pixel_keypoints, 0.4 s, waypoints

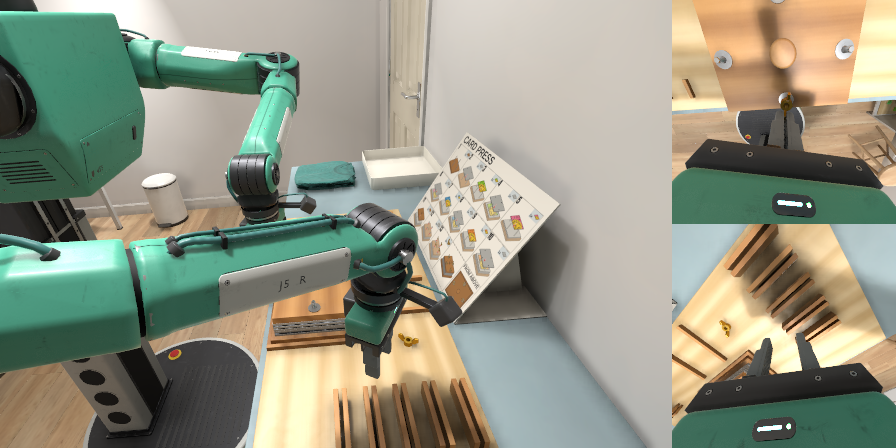R 63 196 518, 7 86 51, -46 48 -74, 36. L -130 91 728, 7 86 51, -20 52 -83, 2. Base. Camera 1360, -7 -86 -51

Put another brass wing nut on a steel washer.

R541605500 L427491503436568507439562499 B500500500
